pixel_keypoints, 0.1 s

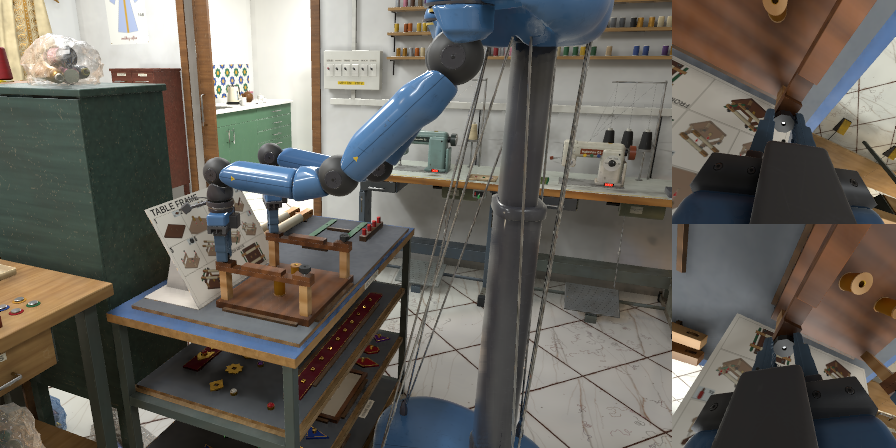R -195 9 1604, 0 95 31, 25 30 -92, 28. L -298 81 1376, 0 95 31, -9 31 -95, 28. Base. Camera 1436, 0 -95 -30

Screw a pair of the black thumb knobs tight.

R435448500436502492437505508 L385481500387547510390542491 B500500500
